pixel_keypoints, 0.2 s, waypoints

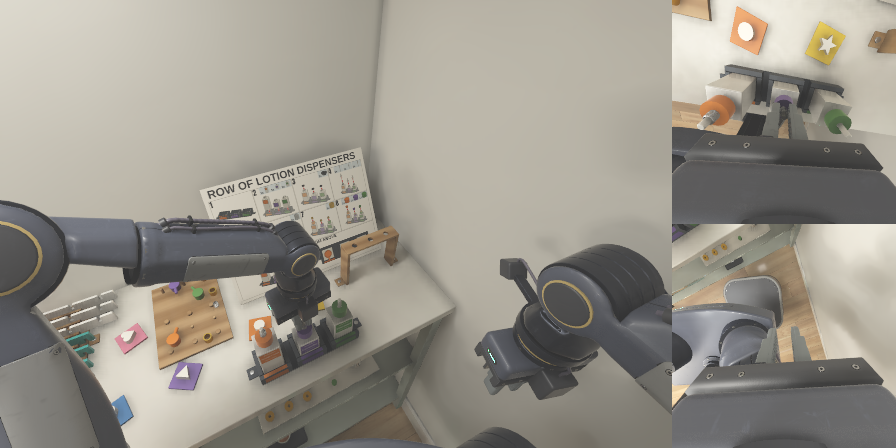R 231 219 431, 0 72 69, 99 -12 12, 20. L -68 199 638, 0 72 70, 84 -37 39, 12. Base. Camera 697, 0 -72 -69

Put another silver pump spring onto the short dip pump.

R704675500651738500678730500 L461593500476634505456652496 B500500500
